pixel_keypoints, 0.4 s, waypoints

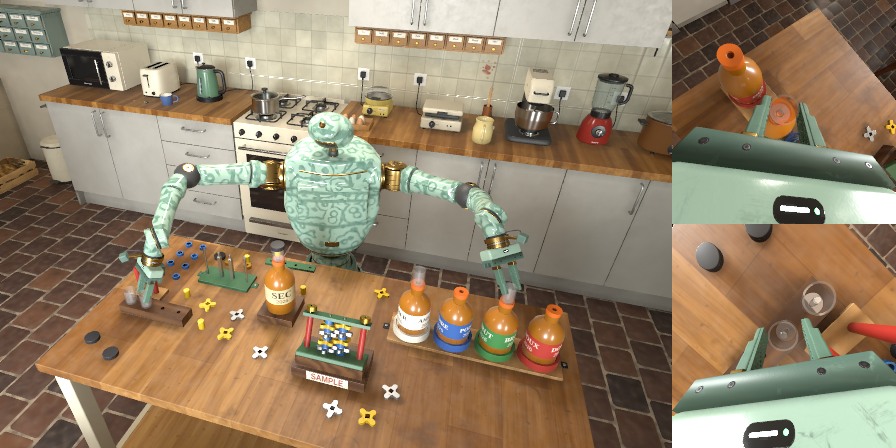R -640 234 1502, -33 90 29, -63 -43 64, 48. L 501 184 1295, 25 97 -9, -92 20 -34, 36. Base. Camera 1106, 2 -84 -54

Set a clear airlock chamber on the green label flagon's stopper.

R316557499312612500305595500 L661538501666602504678595502 B500501500
